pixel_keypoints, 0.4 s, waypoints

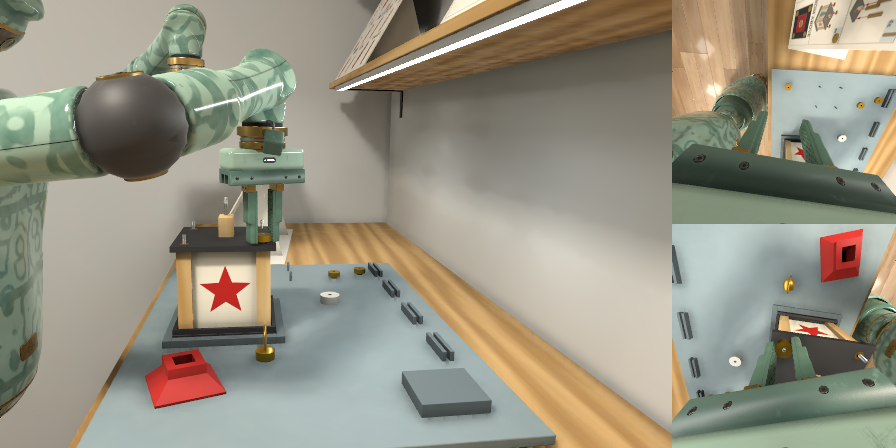R -105 14 758, -2 98 18, -86 7 -50, 22. L -296 -173 1059, -2 98 18, 100 2 -2, 46. Base. Camera 322, 2 -98 -18

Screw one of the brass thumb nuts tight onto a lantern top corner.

R426388500444511505409516496 L351278501 B500500500
